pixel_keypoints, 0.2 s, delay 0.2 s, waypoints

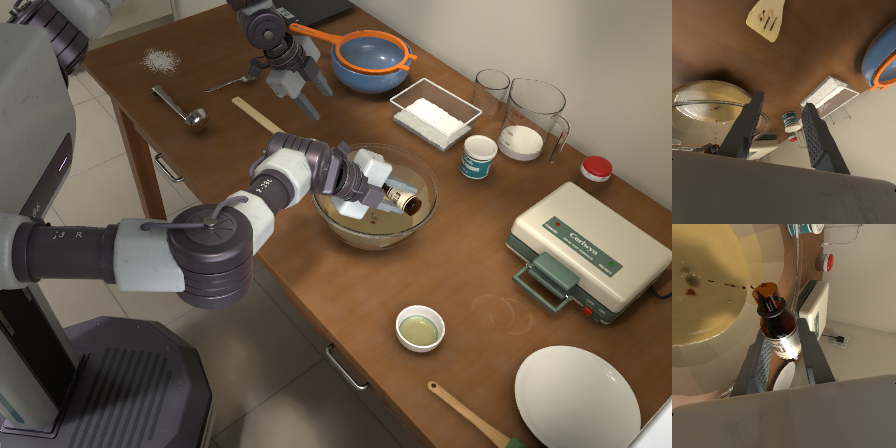R 130 -45 1083, 78 20 60, 48 -80 -36, 32. L -29 -238 1199, 44 48 76, 43 -86 29, 49. Camera 912, 5 -65 -76

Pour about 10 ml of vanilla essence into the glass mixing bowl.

R520438499567468494573455504 L455260500492302500477342500
